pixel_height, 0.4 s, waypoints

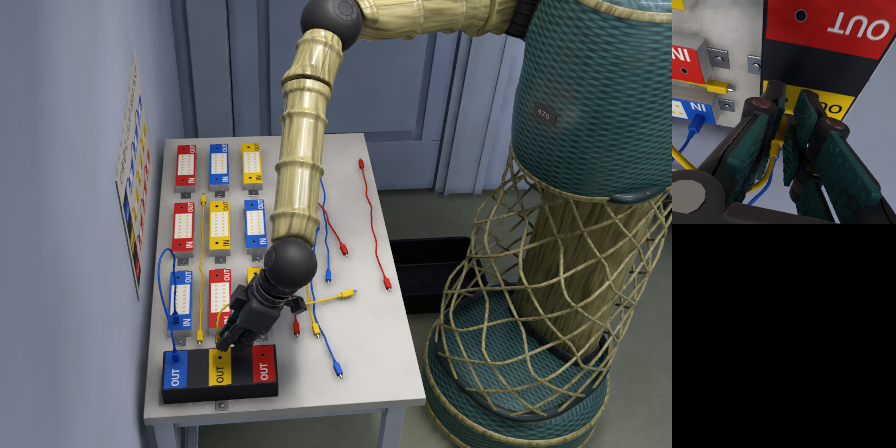R -137 1124 897, -45 89 0, -2 -1 -100, 11. Camera 1219, 3 68 74, 100 -4 0

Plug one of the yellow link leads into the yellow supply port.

R232340093500500500489
